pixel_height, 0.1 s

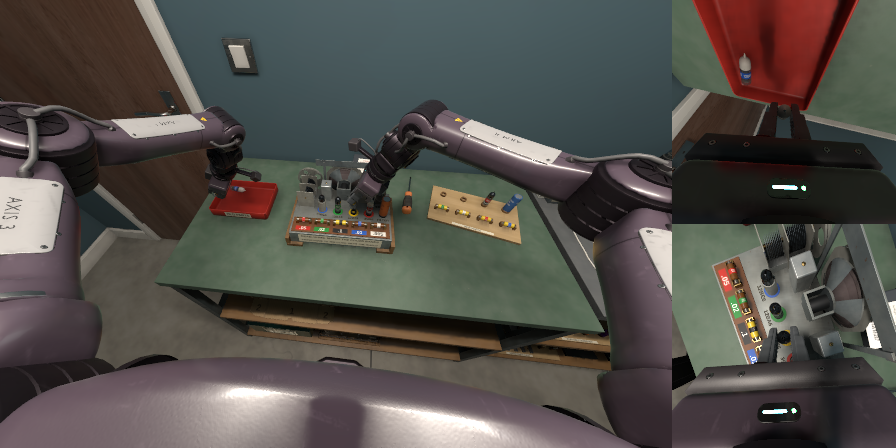R 50 477 455, -43 89 16, 35 0 94, 17. L -375 527 527, -45 87 20, -10 17 -98, 17. Base. Camera 609, 0 80 60, 100 0 0

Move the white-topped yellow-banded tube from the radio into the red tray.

R352197130500500500483 L222192079500500500483 B500500500
